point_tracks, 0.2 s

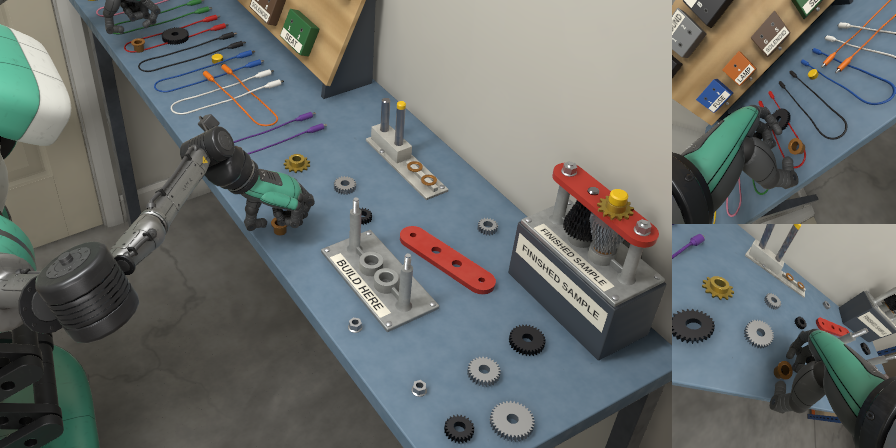R -94 2 1464, 0 74 68, 96 -20 22, 24, tips 16 20 106, 17 74 107, 6 44 75, -10 40 67, -21 39 60. L -430 -410 1869, 2 73 68, -92 28 -28, 24, tips 16 -20 107, 17 -74 108, 6 -44 74, -10 -40 66, -21 -39 60. Base. Camera 1001, 1 -74 -67
0: (274.8, 168.3, 1.383)
1: (265.6, 227.1, 1.459)
2: (291.2, 221.7, 1.468)
3: (0.016, 0.020, 0.106)
4: (0.017, 0.074, 0.107)
5: (0.006, 0.044, 0.075)
6: (-0.010, 0.040, 0.067)
7: (-0.021, 0.039, 0.060)
10: (122.8, -21.6, 1.788)
11: (122.9, 32.6, 1.863)
12: (143.2, 28.1, 1.876)
13: (0.016, -0.020, 0.107)
14: (0.017, -0.074, 0.108)
15: (0.006, -0.044, 0.074)
16: (-0.010, -0.040, 0.066)
17: (-0.021, -0.039, 0.060)
base: (0.000, 0.000, 0.000)

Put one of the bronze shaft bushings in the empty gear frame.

0: (274.6, 168.2, 1.382)
1: (266.7, 226.6, 1.459)
2: (289.6, 221.8, 1.468)
3: (0.017, 0.025, 0.106)
4: (0.018, 0.069, 0.107)
5: (0.007, 0.044, 0.074)
6: (-0.011, 0.040, 0.066)
10: (122.8, -21.6, 1.788)
11: (122.9, 32.7, 1.863)
12: (143.3, 28.1, 1.876)
